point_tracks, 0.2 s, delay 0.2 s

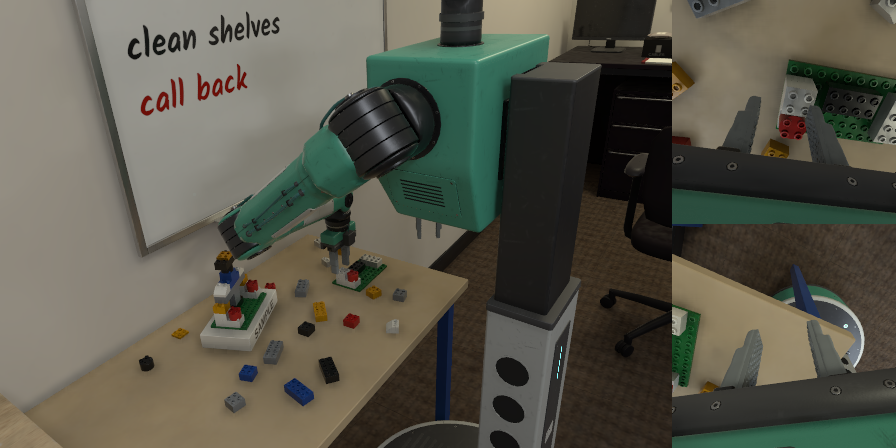R 274 29 1544, 6 91 42, 100 -5 -5, 44. L 13 117 1482, 6 90 43, 56 -39 73, 44. Base. Camera 817, -6 -90 -43
0: (428.0, 195.1, 1.494)
1: (416.7, 233.2, 1.546)
2: (438.3, 232.2, 1.543)
10: (337.0, 226.3, 1.430)
11: (345.6, 259.2, 1.505)
12: (333.2, 269.3, 1.458)
base: (0.000, 0.000, 0.000)

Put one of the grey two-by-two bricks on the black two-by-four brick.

0: (427.9, 195.1, 1.493)
1: (416.7, 233.2, 1.545)
2: (438.3, 232.2, 1.542)
10: (319.7, 232.2, 1.344)
11: (331.1, 265.9, 1.423)
12: (314.5, 278.4, 1.370)
